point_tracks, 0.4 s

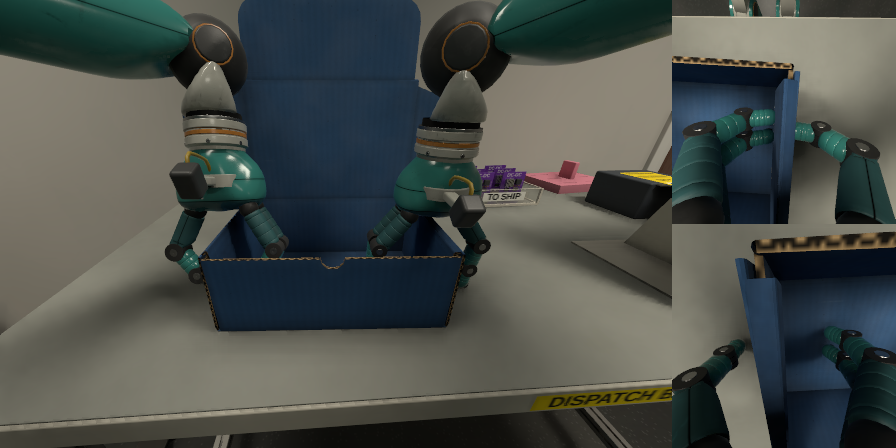R 106 65 326, -3 91 42, -100 -1 -4, 87, tips 0 -53 146, 12 52 147, -12 51 147. L -117 70 294, 3 99 16, -100 4 -2, 12, tips 0 13 127, 12 -15 131, -12 -17 131. Base. Head 0 25. Camera 1064, 0 -91 -42
0: (437.7, 181.6, 0.275)
1: (461.3, 275.2, 0.328)
2: (376.9, 274.9, 0.324)
3: (0.000, -0.053, 0.146)
4: (0.012, 0.052, 0.147)
5: (-0.012, 0.051, 0.147)
10: (220.1, 176.7, 0.275)
11: (217.1, 285.2, 0.293)
12: (245.2, 284.0, 0.294)
13: (0.000, 0.013, 0.127)
14: (0.012, -0.015, 0.131)
15: (-0.012, -0.017, 0.131)
base: (0.000, 0.000, 0.000)
head: (0.000, 0.436)

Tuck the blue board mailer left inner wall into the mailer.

0: (433.7, 190.3, 0.279)
1: (462.0, 280.8, 0.330)
2: (376.2, 282.5, 0.328)
3: (0.000, -0.052, 0.146)
4: (0.012, 0.053, 0.147)
5: (-0.012, 0.055, 0.147)
10: (224.4, 179.8, 0.278)
11: (224.1, 286.5, 0.297)
12: (241.8, 286.1, 0.297)
13: (0.000, 0.003, 0.120)
14: (0.012, 0.003, 0.118)
15: (-0.012, -0.017, 0.132)
head: (-0.001, 0.436)
